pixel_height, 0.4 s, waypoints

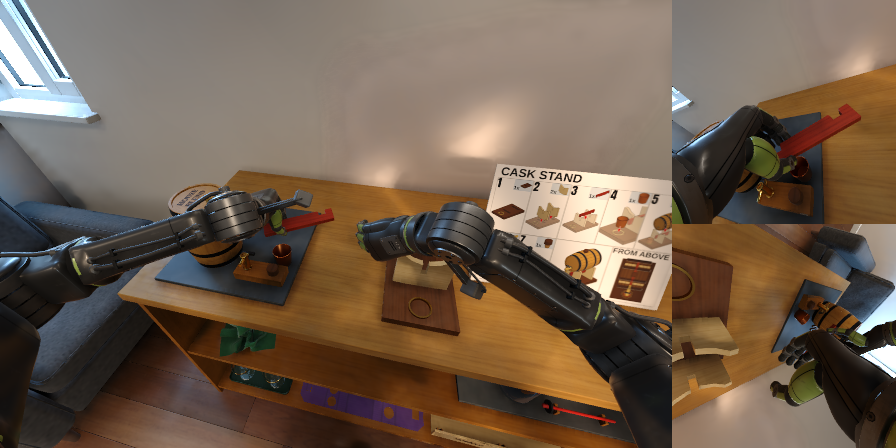R 109 373 400, 15 39 91, -82 56 -10, 35, tips 15 23 124, 21 72 125, 4 74 125, -13 74 122, -28 76 109. L -125 396 450, 16 94 30, 22 26 -94, 24, tips 15 -26 124, 21 -66 126, 4 -66 125, -12 -65 121, -28 -62 110. Base. Head 2 41. Camera 571, 0 66 75, 100 0 0

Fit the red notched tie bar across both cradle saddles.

R384233188519483477503t500497501i500501501m500499501r500500500l500500500 L281225190506511500485t500475492i500514496m500506498r500503499l500500500 B500500500
